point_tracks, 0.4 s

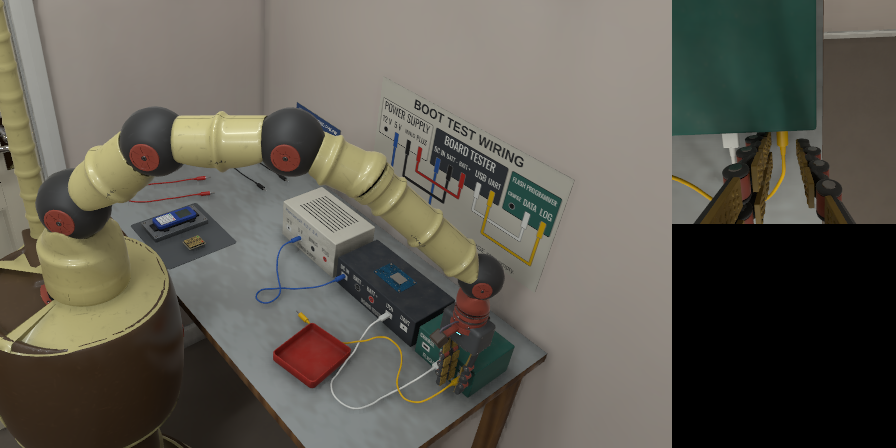R 239 317 1303, -7 80 59, 63 49 -60, 25. Base. Camera 1065, 8 -80 -59
0: (463.4, 337.1, 1.232)
1: (444.2, 371.3, 1.317)
2: (460.7, 385.5, 1.290)
base: (0.000, 0.000, 0.000)

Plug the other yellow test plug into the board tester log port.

0: (463.8, 334.4, 1.228)
1: (444.5, 368.9, 1.312)
2: (461.0, 383.0, 1.285)
